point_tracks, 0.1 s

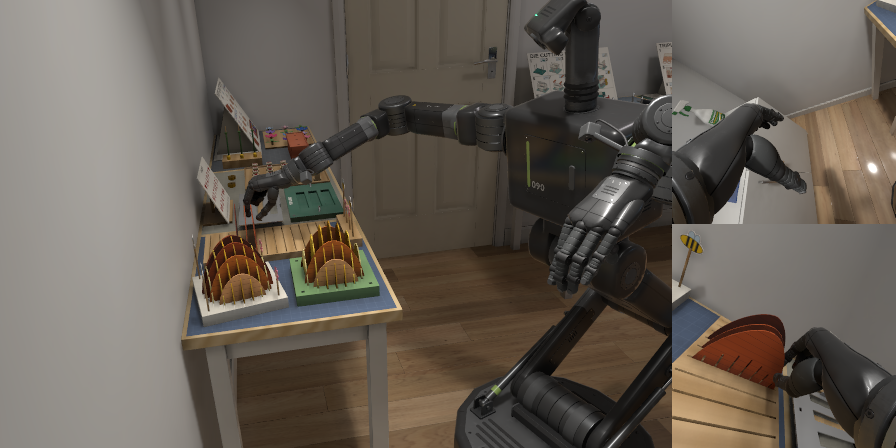R -217 -26 1471, -35 87 35, -93 -30 -19, 3, tips 15 33 124, 15 60 126, 7 43 74, -10 40 66, -22 39 59. L 362 63 803, 6 91 40, 87 -24 43, 96, tips 15 12 123, 21 -106 124, 4 -106 125, -13 -107 122, -28 -104 102. Base. Camera 629, -5 -91 -40
0: (267.4, 172.6, 1.429)
1: (257.6, 214.5, 1.474)
2: (249.1, 211.8, 1.469)
3: (0.015, 0.033, 0.124)
4: (0.015, 0.060, 0.126)
5: (0.007, 0.043, 0.074)
6: (-0.010, 0.040, 0.066)
7: (-0.022, 0.039, 0.059)
10: (595.3, 188.9, 0.755)
11: (610.8, 256.0, 0.828)
12: (556.4, 277.9, 0.778)
13: (0.015, 0.012, 0.123)
14: (0.021, -0.106, 0.124)
15: (0.004, -0.106, 0.125)
16: (-0.013, -0.107, 0.122)
17: (-0.028, -0.104, 0.102)
base: (0.000, 0.000, 0.000)

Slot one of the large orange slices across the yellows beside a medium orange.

0: (266.9, 169.9, 1.418)
1: (257.0, 212.2, 1.463)
2: (248.5, 209.5, 1.458)
3: (0.015, 0.034, 0.124)
5: (0.006, 0.043, 0.074)
6: (-0.010, 0.040, 0.065)
7: (-0.021, 0.039, 0.059)
10: (595.6, 189.0, 0.755)
11: (610.9, 256.1, 0.828)
12: (556.5, 278.0, 0.778)
